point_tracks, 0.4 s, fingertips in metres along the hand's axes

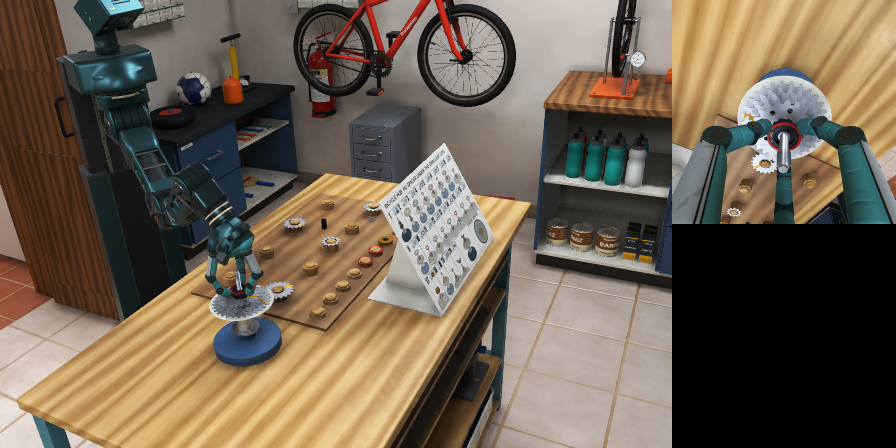R -205 132 1323, 8 89 44, -86 -16 49, 36, tips 0 -25 153, 23 13 152, -24 14 152. Base. Camera 849, -7 -89 -45
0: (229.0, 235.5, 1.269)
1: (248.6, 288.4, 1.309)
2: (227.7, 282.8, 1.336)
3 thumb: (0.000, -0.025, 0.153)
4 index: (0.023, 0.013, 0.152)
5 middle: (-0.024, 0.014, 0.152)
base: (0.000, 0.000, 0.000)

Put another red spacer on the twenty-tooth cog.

0: (229.2, 236.8, 1.271)
1: (246.0, 288.9, 1.314)
2: (230.6, 284.7, 1.334)
3 thumb: (0.000, -0.022, 0.152)
4 index: (0.018, 0.012, 0.151)
5 middle: (-0.018, 0.012, 0.151)
